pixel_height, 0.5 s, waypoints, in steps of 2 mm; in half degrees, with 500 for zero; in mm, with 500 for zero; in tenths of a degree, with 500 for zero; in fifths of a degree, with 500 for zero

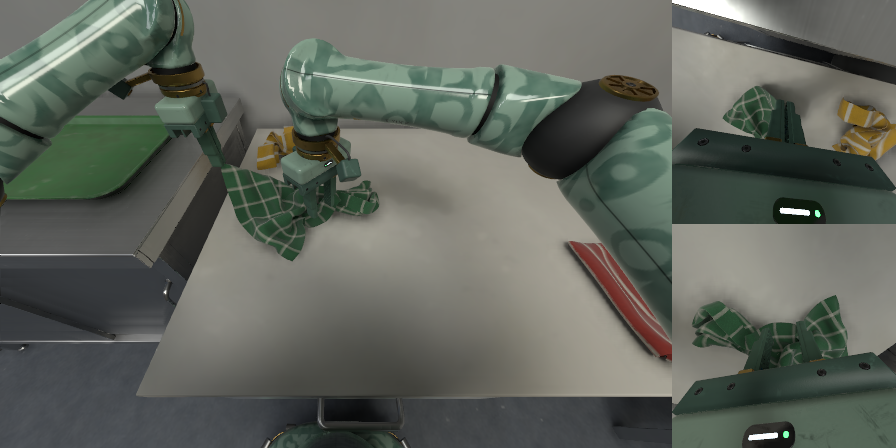R -29 311 308, 0 100 -1, -69 -1 -72, 35. L -232 253 379, 0 100 -1, 0 1 100, 2. Base. Head 0 50. Camera 1194, 0 77 64, 100 0 0

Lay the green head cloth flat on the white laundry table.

R290230436500481500500 L216158470500500500501 B500500500 E499500
